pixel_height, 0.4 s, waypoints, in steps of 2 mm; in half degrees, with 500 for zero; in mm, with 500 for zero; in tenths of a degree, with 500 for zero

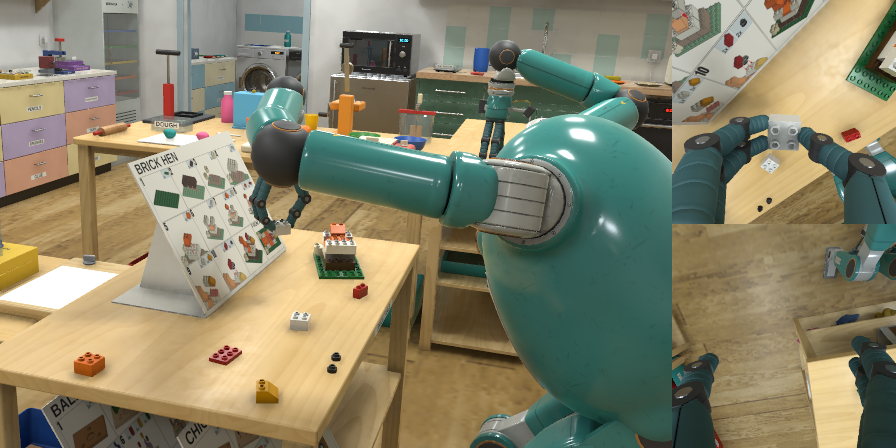R 388 307 1705, 0 100 0, -39 0 -92, 126, tips 0 -75 146, 12 74 147, -12 74 147. L -87 381 1331, -1 100 -1, 88 1 48, 26, tips 0 21 145, 12 -21 146, -12 -21 146. Base. Camera 1251, 1 28 96, 100 -5 0

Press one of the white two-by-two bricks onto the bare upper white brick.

R492156472 L332214425500533500485t500477491i500518493m500517494 B500500500
